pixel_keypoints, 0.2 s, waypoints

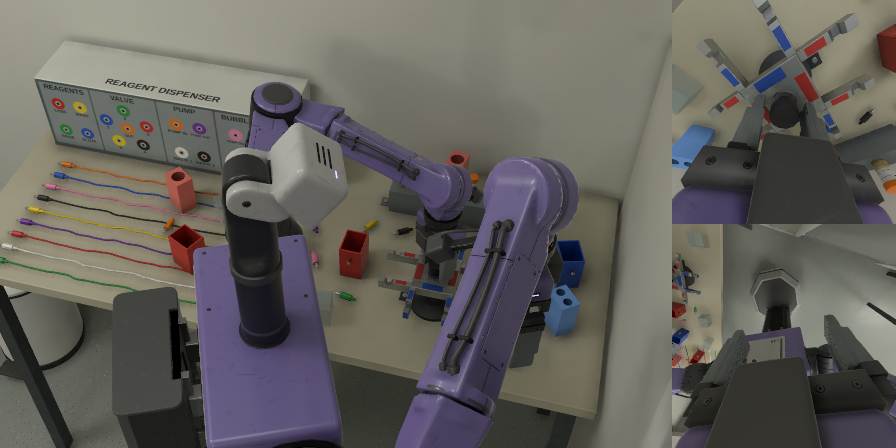R 202 115 1062, 2 69 73, 16 71 -68, 94. L 194 79 1713, 2 69 72, -50 -62 60, 45. Base. Camera 1414, -2 -69 -72

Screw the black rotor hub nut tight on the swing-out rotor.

R681544500 L603495500584553494616568506 B500500500
